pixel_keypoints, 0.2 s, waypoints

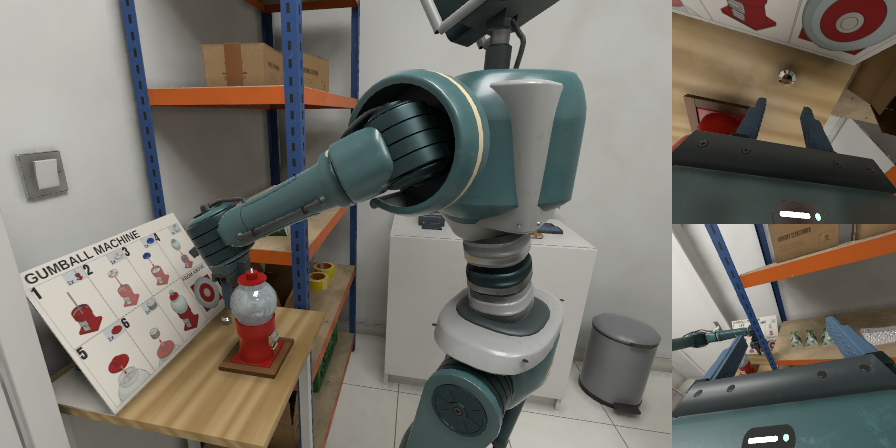R 235 -312 1013, -100 7 4, 2 -29 96, 110. L -260 192 913, 0 95 30, 20 -30 93, 49. Base. Camera 526, 0 -96 -30

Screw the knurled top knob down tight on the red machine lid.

L393548503404603503391623503
